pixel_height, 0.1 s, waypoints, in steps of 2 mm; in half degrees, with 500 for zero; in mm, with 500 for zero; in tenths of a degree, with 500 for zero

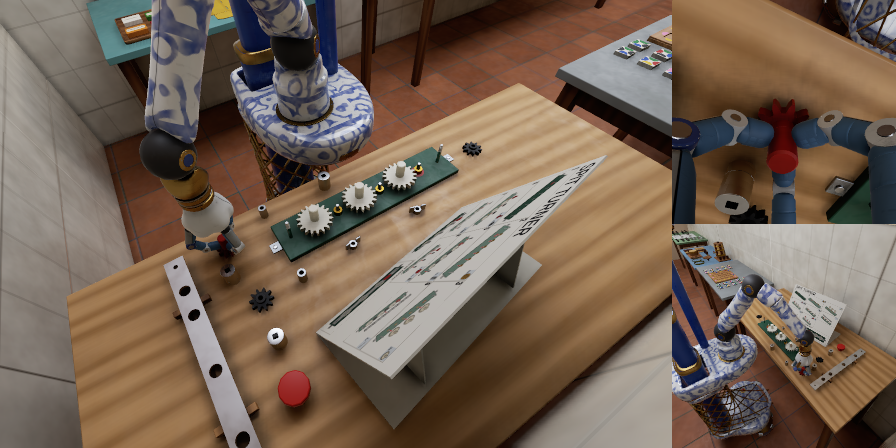R -256 561 344, 0 100 -1, 91 0 40, 16, tips 0 -17 132, 13 7 132, -13 7 132. Base. Camera 1423, -4 82 57, 100 5 0

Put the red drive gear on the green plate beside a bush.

R225234446501501501486t500503498i495497497m505497497 B500500500
